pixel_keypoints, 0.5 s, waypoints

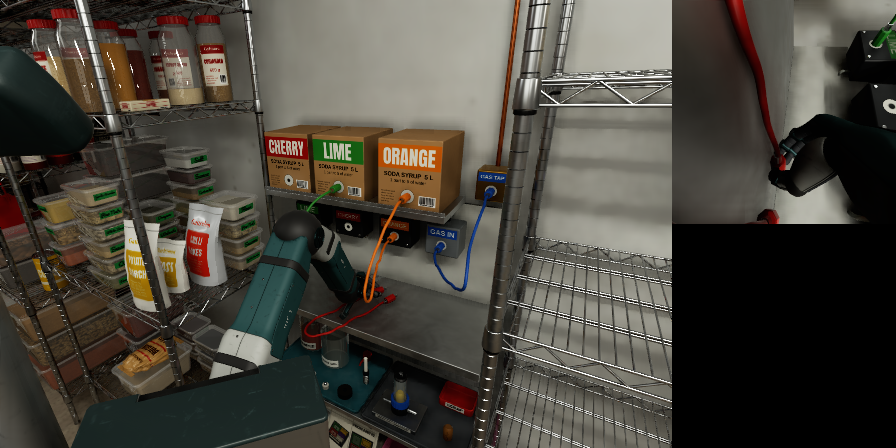R 136 223 1230, 72 42 55, -32 -51 80, 16, tips 15 33 123, 23 64 125, 7 65 125. Base. Camera 1513, -4 -93 -37

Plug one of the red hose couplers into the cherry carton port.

R514570493540592497538586488t500508497i500497499m499493497 B500500500
